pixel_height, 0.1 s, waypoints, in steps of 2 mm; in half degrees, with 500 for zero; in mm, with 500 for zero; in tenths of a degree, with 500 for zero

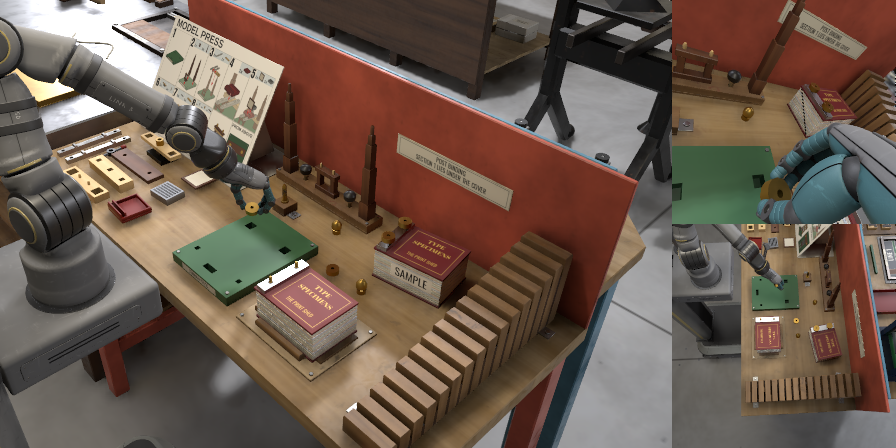R -142 754 1058, -6 98 19, 100 6 -2, 18, tips 13 24 104, 17 54 105, 3 56 105. Base. Camera 1765, 2 60 80, 100 -3 0

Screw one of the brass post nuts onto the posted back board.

R258227511490535500486t500512496i500494498m500494498
